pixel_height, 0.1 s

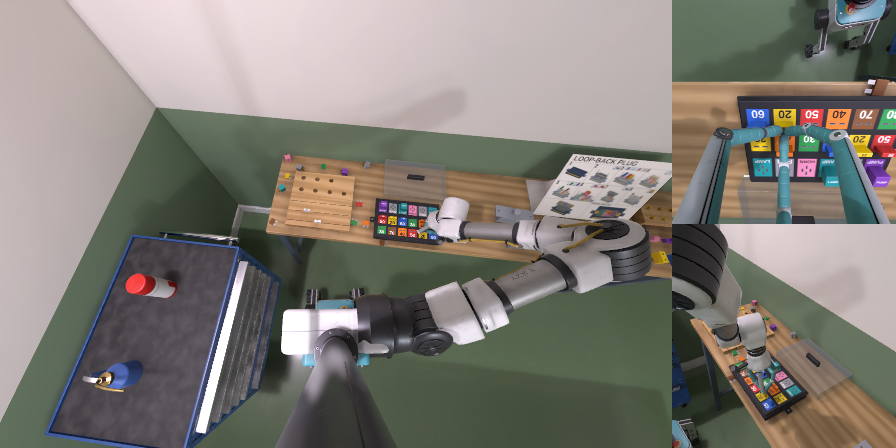R 388 1029 372, 3 99 14, -80 -6 59, 3, tips 0 -9 197, 6 5 197, -7 4 198. Base. Camera 1094, 0 93 36, 100 0 0

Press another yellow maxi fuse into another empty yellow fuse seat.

R424230059500500501497t500504499i494495498m508495497 B500500500
